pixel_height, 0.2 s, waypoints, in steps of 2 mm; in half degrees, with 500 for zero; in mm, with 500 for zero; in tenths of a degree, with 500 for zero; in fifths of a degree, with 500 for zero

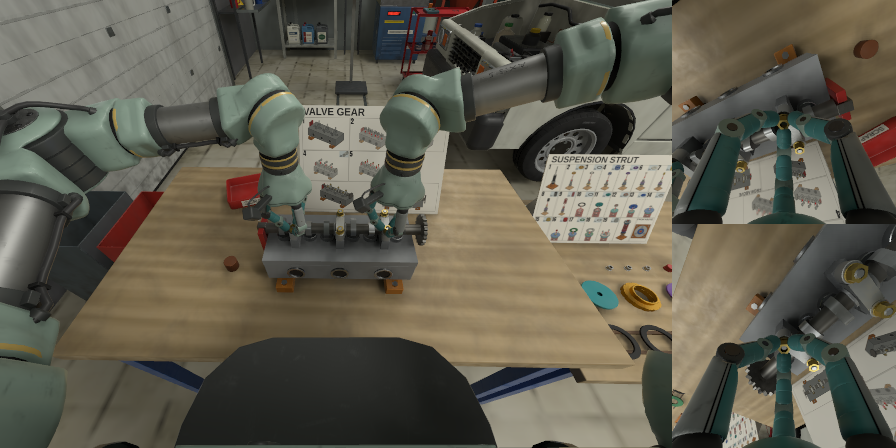R 109 396 347, 0 100 0, -16 0 99, 12, tips 0 -14 147, 12 7 147, -12 7 147. L -91 396 351, 0 100 0, -100 0 -7, 12, tips 0 14 147, 13 -7 146, -12 -7 147. Base. Head 0 48. Camera 1414, 0 75 67, 100 0 0

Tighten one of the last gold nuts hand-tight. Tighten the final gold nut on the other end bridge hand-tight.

R387225509500539500488t500504500i495498499m503499499 L291224509500540500488t500498500i497502500m503502500 B500500500 E500499
